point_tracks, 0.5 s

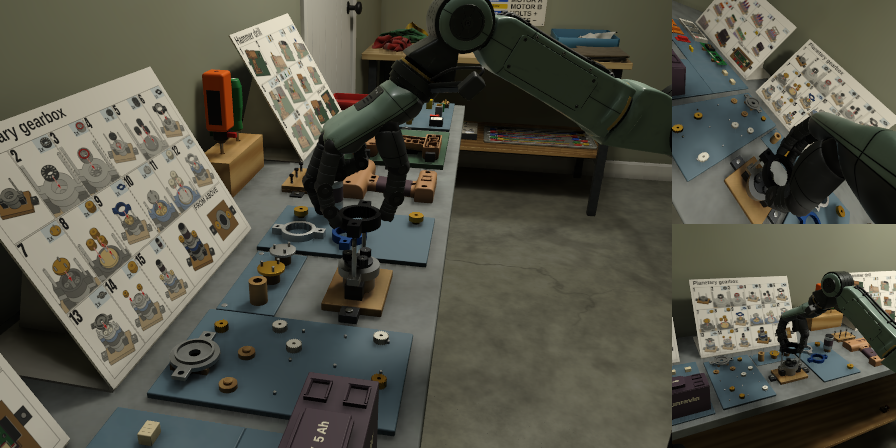R 30 -18 808, 1 91 41, -99 6 -10, 49, tips 20 21 149, 31 88 150, 8 89 150, -13 52 67. Camera 437, 0 -91 -42
0: (358.6, 118.1, 0.759)
1: (384.2, 207.4, 0.812)
2: (331.9, 210.3, 0.805)
3: (0.020, 0.021, 0.149)
4: (0.031, 0.088, 0.150)
5: (0.008, 0.089, 0.150)
6: (-0.013, 0.052, 0.067)

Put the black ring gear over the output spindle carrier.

0: (358.2, 135.1, 0.768)
1: (377.9, 222.6, 0.820)
2: (337.5, 224.9, 0.815)
3: (0.022, 0.037, 0.146)
4: (0.030, 0.081, 0.149)
5: (0.008, 0.080, 0.148)
